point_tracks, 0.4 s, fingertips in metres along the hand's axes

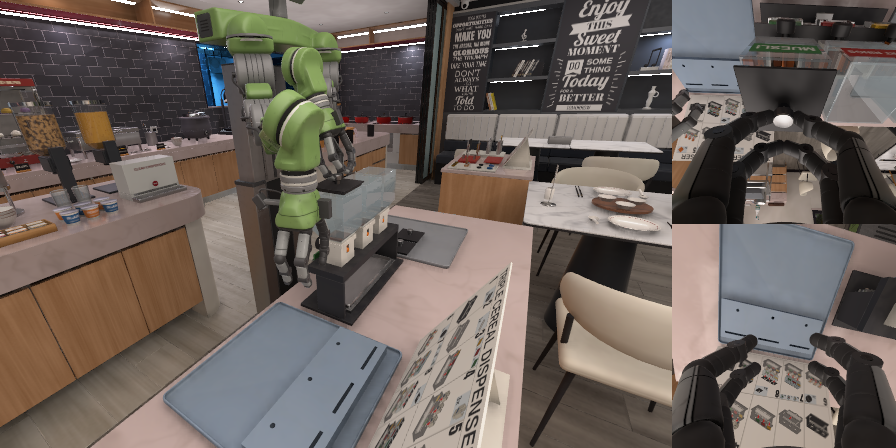R -55 80 554, 3 92 39, 31 -38 87, 58, tips 19 -37 146, 18 37 147, -18 37 146, -18 -37 147. L 15 -123 727, 36 92 18, 52 -36 78, 16, tips 18 15 145, 18 -17 145, -18 -5 141, -18 5 141. Base. Camera 559, -3 -92 -39
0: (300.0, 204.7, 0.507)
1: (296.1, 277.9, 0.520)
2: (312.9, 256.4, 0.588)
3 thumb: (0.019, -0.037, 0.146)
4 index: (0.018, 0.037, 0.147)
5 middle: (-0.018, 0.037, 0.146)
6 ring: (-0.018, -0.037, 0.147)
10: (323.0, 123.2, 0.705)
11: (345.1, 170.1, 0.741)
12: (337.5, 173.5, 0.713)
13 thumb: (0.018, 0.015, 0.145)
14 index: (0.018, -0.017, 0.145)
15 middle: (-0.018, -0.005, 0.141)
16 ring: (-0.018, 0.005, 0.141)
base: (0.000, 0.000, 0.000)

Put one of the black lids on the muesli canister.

0: (300.1, 204.8, 0.507)
1: (296.2, 278.0, 0.520)
2: (313.0, 256.4, 0.588)
4 index: (0.018, 0.038, 0.146)
10: (321.9, 123.6, 0.707)
11: (342.5, 171.1, 0.737)
12: (338.0, 173.1, 0.720)
13 thumb: (0.019, -0.013, 0.128)
14 index: (0.019, 0.025, 0.118)
15 middle: (-0.018, 0.023, 0.123)
16 ring: (-0.018, -0.022, 0.122)
